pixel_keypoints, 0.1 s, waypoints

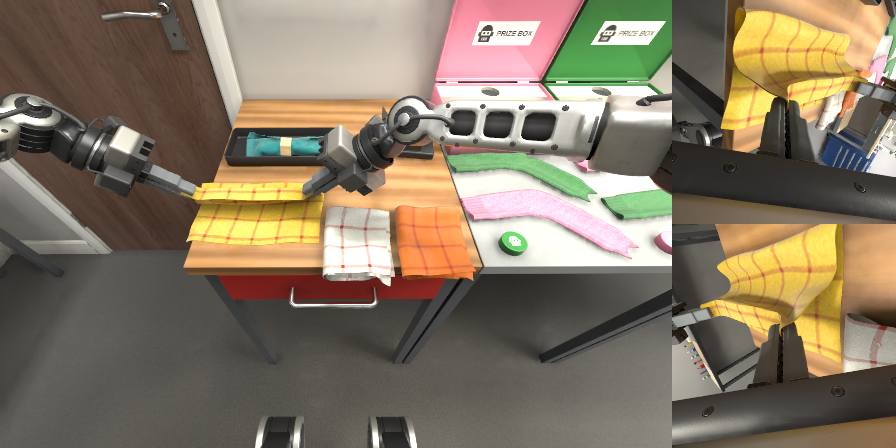R -44 -62 528, -73 38 57, 68 42 59, 2. L -264 -60 526, 73 37 58, 68 -43 -59, 2. Base. Head 0 52. Camera 1250, 0 -62 -79

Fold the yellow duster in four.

R524421500469468499480478503 L274423500354469499347480503 B500500500 E500502
